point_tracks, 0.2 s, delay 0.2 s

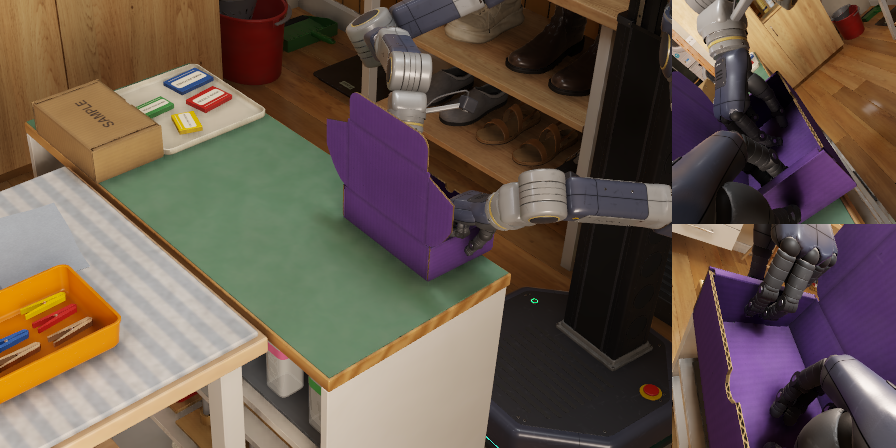R 123 -18 1873, -1 80 59, -10 59 -80, 21, tips 15 29 124, 24 64 125, 6 65 125, -10 40 66, -22 39 59. L 209 34 1769, -13 71 69, 59 61 -52, 6, tips 15 -41 124, 24 -62 125, 6 -62 125, -11 -43 56, -22 -42 51. Base. Camera 1954, 1 -80 -59
0: (411.6, 152.5, 1.801)
1: (408.4, 205.3, 1.889)
2: (407.4, 219.5, 1.856)
3: (0.015, 0.029, 0.124)
4: (0.024, 0.064, 0.125)
5: (0.006, 0.065, 0.125)
6: (-0.010, 0.040, 0.066)
7: (-0.022, 0.039, 0.059)
10: (482.6, 189.1, 1.686)
11: (471.4, 249.5, 1.762)
12: (460.7, 239.2, 1.776)
13: (0.015, -0.041, 0.124)
14: (0.024, -0.062, 0.125)
15: (0.006, -0.062, 0.125)
16: (-0.011, -0.043, 0.056)
17: (-0.022, -0.042, 0.051)
base: (0.000, 0.000, 0.000)

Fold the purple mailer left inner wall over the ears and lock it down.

0: (411.4, 157.4, 1.806)
1: (408.0, 212.4, 1.888)
2: (407.3, 221.5, 1.867)
3: (0.018, 0.034, 0.124)
4: (0.025, 0.065, 0.125)
7: (-0.021, 0.040, 0.058)
10: (482.7, 186.0, 1.681)
11: (474.8, 249.0, 1.754)
12: (458.6, 233.6, 1.775)
13: (0.015, -0.030, 0.124)
14: (0.024, -0.070, 0.125)
15: (0.006, -0.070, 0.125)
16: (-0.010, -0.043, 0.057)
17: (-0.022, -0.041, 0.052)
